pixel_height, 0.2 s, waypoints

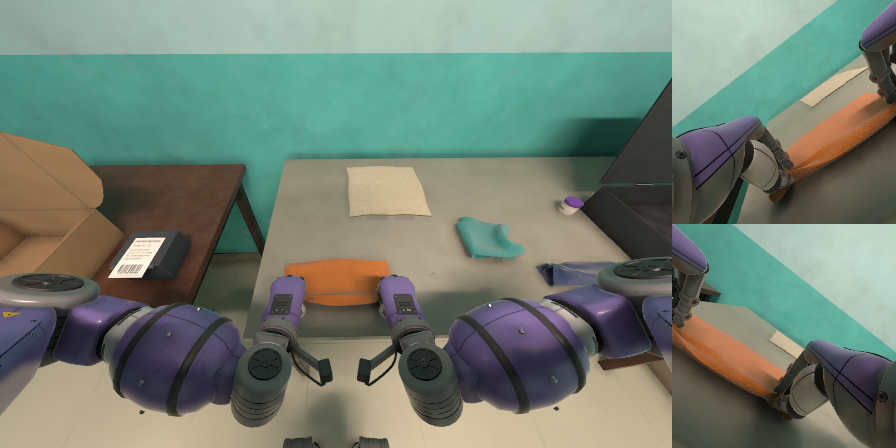R 105 487 211, 0 91 40, 0 -40 91, 1, tips 14 36 124, 21 51 126, 4 52 126, -13 47 122. L -81 487 211, 0 91 40, 0 40 -91, 2, tips 14 -36 125, 21 -54 127, 4 -52 126, -13 -48 122. Base. Head 0 49. Camera 520, 0 75 66, 100 0 0

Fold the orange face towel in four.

R382299025501500500499t504530487i498482492m501490495r500500500 L299299025501500500498t505468486i498520491m501509495r500501500 B500500500 E502499
